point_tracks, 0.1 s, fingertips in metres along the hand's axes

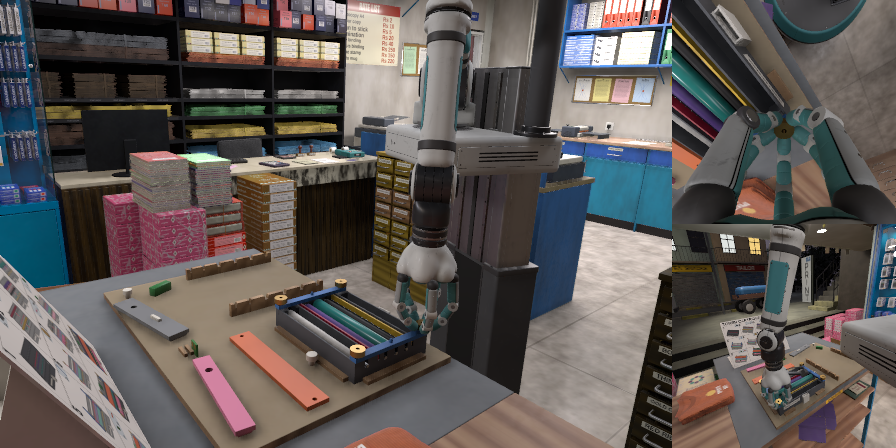R 155 175 883, -3 96 28, 63 23 -74, 19, tips 0 -17 147, 17 -5 147, 10 14 146, -11 15 146, -17 -5 146. Base. Camera 485, 2 -96 -27
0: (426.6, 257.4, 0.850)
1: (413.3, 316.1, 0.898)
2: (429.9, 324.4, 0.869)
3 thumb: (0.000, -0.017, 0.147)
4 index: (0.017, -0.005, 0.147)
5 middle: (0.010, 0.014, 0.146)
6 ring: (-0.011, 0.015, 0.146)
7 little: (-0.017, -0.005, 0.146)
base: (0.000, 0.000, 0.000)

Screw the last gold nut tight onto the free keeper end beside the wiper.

0: (426.5, 256.8, 0.850)
1: (418.8, 316.6, 0.895)
2: (424.0, 322.9, 0.872)
3 thumb: (0.000, -0.008, 0.142)
4 index: (0.003, -0.001, 0.139)
5 middle: (0.002, 0.004, 0.139)
6 ring: (-0.003, 0.003, 0.139)
7 little: (-0.003, -0.001, 0.139)
